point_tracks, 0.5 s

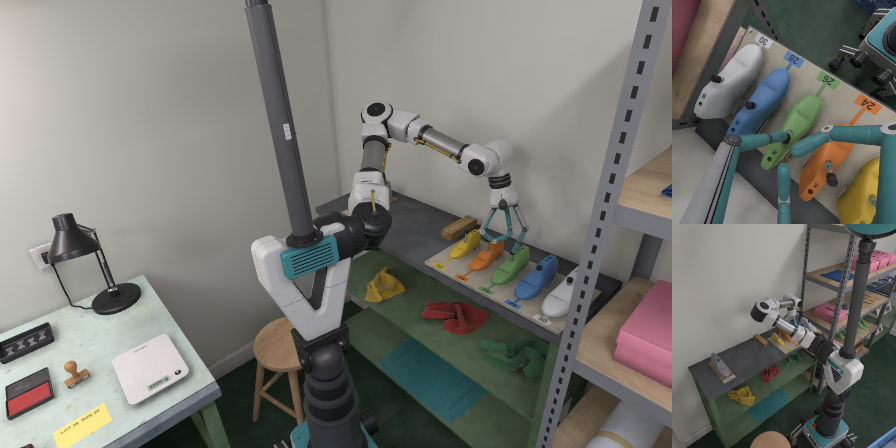R 529 77 1252, 28 92 26, -61 -4 79, 9, tips 0 -1 199, 13 8 146, -14 8 146. Base. Camera 813, -9 -87 -49
0: (504.9, 211.6, 1.220)
1: (516.7, 249.3, 1.240)
2: (507.4, 248.4, 1.264)
3: (0.000, -0.001, 0.199)
4: (0.013, 0.008, 0.146)
5: (-0.014, 0.008, 0.146)
base: (0.000, 0.000, 0.000)

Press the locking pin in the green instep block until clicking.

0: (504.2, 216.3, 1.229)
1: (515.6, 253.8, 1.250)
2: (506.3, 252.8, 1.273)
3: (0.000, 0.002, 0.200)
